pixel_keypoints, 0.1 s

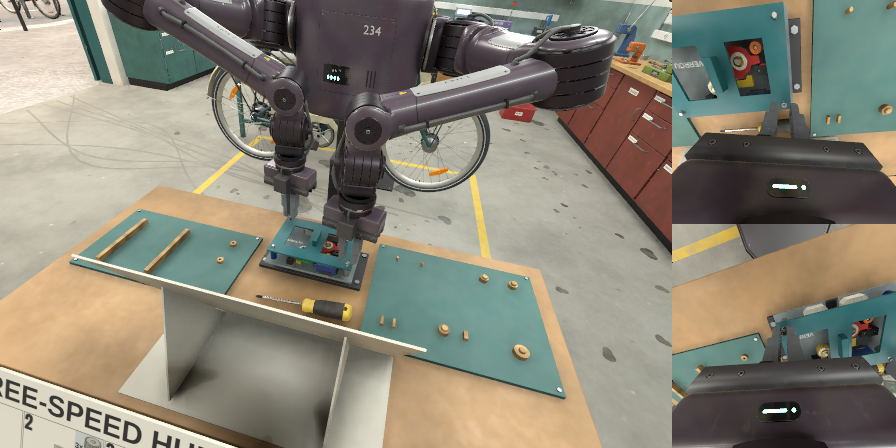R -110 -30 784, -8 78 62, 90 32 -29, 8. L 26 65 672, -8 79 61, 90 32 -29, 16. Base. Camera 548, 8 -79 -61

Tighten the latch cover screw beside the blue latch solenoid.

R454416502451480501458484503 L518475500 B500500500
